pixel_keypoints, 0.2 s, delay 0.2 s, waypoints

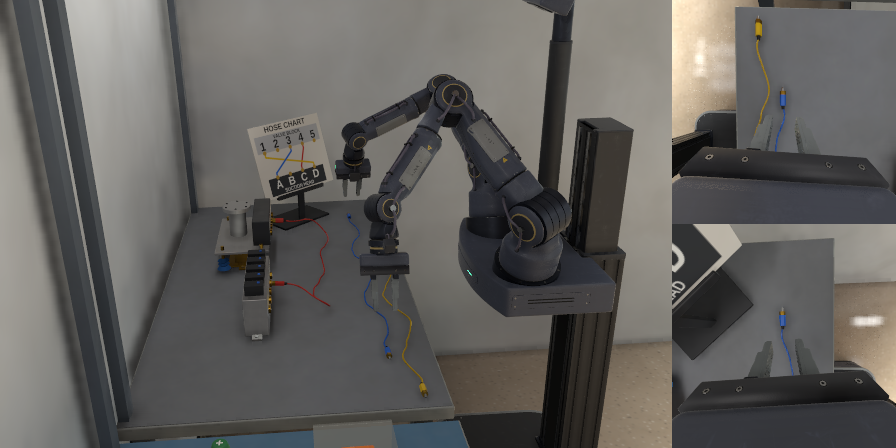R 52 -107 2260, -3 75 66, 99 -6 12, 32. L 113 187 1553, 3 100 4, -100 3 2, 32. Base. Camera 1715, -3 -93 -38

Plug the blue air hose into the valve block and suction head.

R513419514505461514520460513 L545560498537639497559637499 B500500500
